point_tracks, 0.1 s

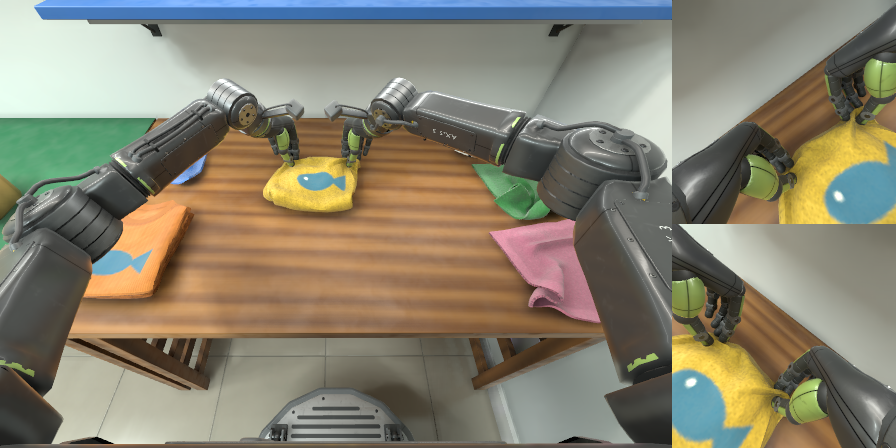R 30 -159 696, -17 64 75, -22 -77 60, 6, tips 15 34 125, 21 55 126, 4 55 126, -13 52 122, -28 54 109. L -105 -160 694, 18 63 75, -20 77 -60, 6, tips 15 -34 125, 21 -55 126, 4 -55 126, -13 -58 121, -27 -56 109. Base. Head 0 52. Camera 488, 0 -62 -78
0: (358.9, 111.5, 0.606)
1: (348.8, 161.0, 0.688)
2: (346.2, 154.3, 0.704)
3: (0.015, 0.034, 0.125)
4: (0.021, 0.055, 0.126)
5: (0.004, 0.055, 0.126)
6: (-0.013, 0.052, 0.122)
7: (-0.028, 0.054, 0.109)
10: (274.8, 110.9, 0.603)
11: (289.8, 160.4, 0.686)
12: (292.9, 153.5, 0.702)
13: (0.015, -0.034, 0.125)
14: (0.021, -0.055, 0.126)
15: (0.004, -0.055, 0.126)
16: (-0.013, -0.058, 0.121)
17: (-0.027, -0.056, 0.109)
base: (0.000, 0.000, 0.000)
head: (-0.001, 0.899)

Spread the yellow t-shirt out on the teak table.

0: (358.8, 111.5, 0.606)
1: (348.5, 160.2, 0.690)
2: (346.4, 155.0, 0.702)
3: (0.015, 0.041, 0.124)
4: (0.021, 0.048, 0.124)
5: (0.004, 0.049, 0.125)
6: (-0.013, 0.047, 0.121)
7: (-0.027, 0.050, 0.109)
10: (274.8, 110.9, 0.604)
11: (290.2, 159.6, 0.688)
12: (292.6, 154.3, 0.700)
13: (0.015, -0.040, 0.125)
14: (0.021, -0.049, 0.125)
15: (0.004, -0.049, 0.126)
16: (-0.013, -0.054, 0.121)
17: (-0.027, -0.051, 0.109)
head: (0.001, 0.899)
